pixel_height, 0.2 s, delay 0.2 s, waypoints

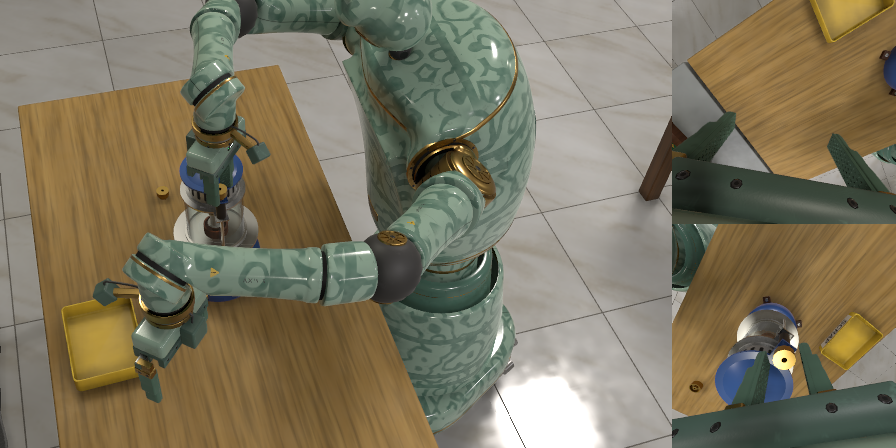R -137 1067 1001, 0 100 0, -38 0 -93, 36. L -169 1072 679, 0 100 2, 42 -2 91, 110. Base. Camera 1361, 4 75 66, 100 -5 0

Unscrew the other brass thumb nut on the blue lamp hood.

R218188294500599500500 L176358288 B500500500
